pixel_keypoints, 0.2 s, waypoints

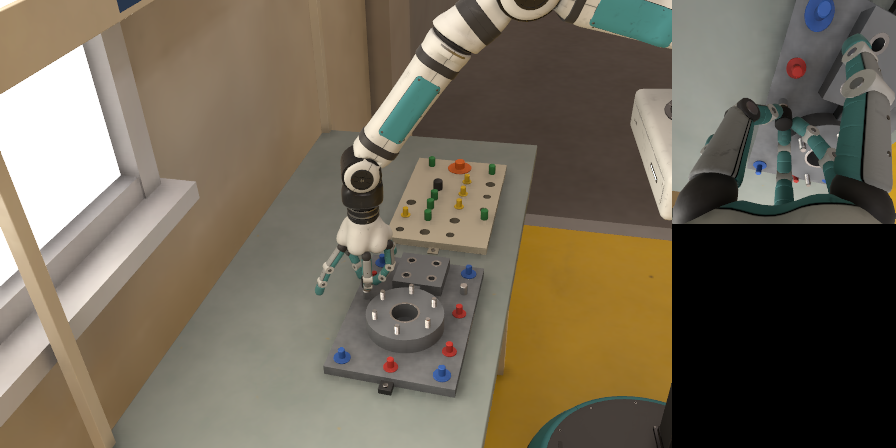R 61 105 1387, 7 81 58, 60 43 -67, 17, tips 0 -16 146, 93 -30 143, 10 13 147, -10 14 147, -94 -31 143. Base. Camera 942, -8 -82 -56

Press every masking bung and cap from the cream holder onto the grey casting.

R527503499526572495533580502t499504498i500500499m497495498r502497498l500500500 B500500500
